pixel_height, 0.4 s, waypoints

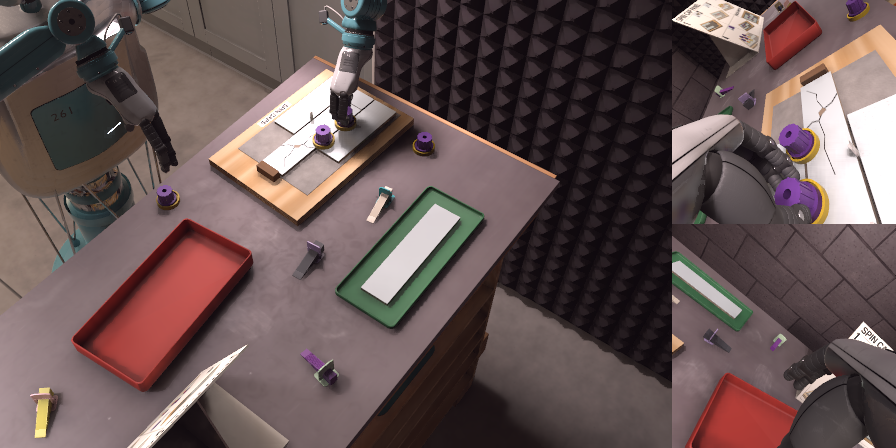R -339 880 866, 0 100 0, 69 0 -73, 96, tips 15 -12 123, 21 106 124, 4 106 125. L -18 1065 1127, 0 100 1, 27 -1 96, 21, tips 16 -29 124, 24 -64 125, 6 -65 125. Base. Camera 1130, -3 79 62, 100 3 0

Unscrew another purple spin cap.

R148142250 L344110065499418499485t501477492i498511497m500511496 B500500500
